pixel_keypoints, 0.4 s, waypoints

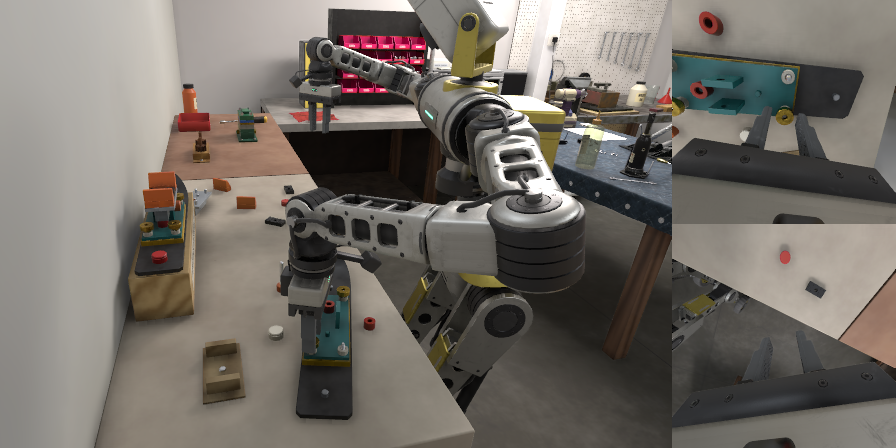R -48 -277 1302, -3 90 43, -82 -27 51, 34. L -38 174 710, -3 91 42, -15 41 -90, 34. Base. Camera 514, 3 -91 -42

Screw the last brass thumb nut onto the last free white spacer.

R483290500 L480494556481607554476581549 B500500500
